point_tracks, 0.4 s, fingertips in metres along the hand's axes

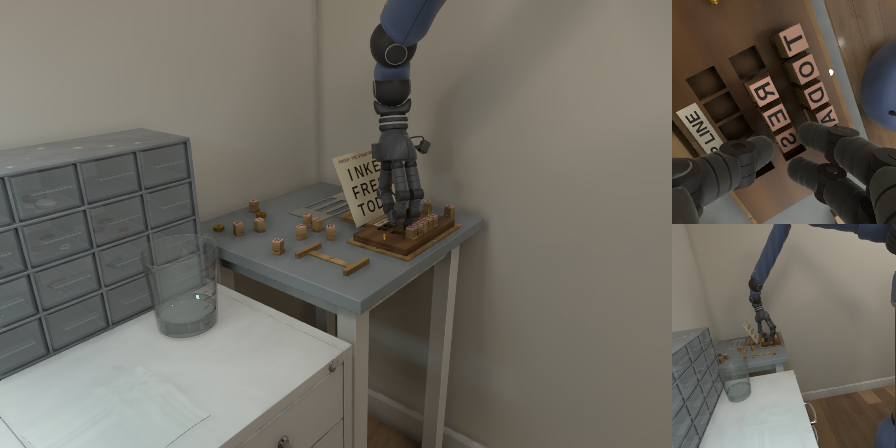R 130 -17 1032, 6 99 12, 36 9 -93, 14, tips 0 -20 176, 15 20 179, -15 14 176. Base. Camera 409, -1 -93 -36
0: (394.0, 157.4, 1.017)
1: (392.9, 214.2, 1.048)
2: (400.6, 215.4, 1.016)
3 thumb: (0.000, -0.020, 0.176)
4 index: (0.015, 0.020, 0.179)
5 middle: (-0.015, 0.014, 0.176)
base: (0.000, 0.000, 0.000)

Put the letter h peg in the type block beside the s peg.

0: (395.5, 145.6, 1.016)
1: (394.1, 202.7, 1.049)
2: (401.9, 203.8, 1.015)
3 thumb: (0.000, -0.021, 0.176)
5 middle: (-0.015, 0.018, 0.177)
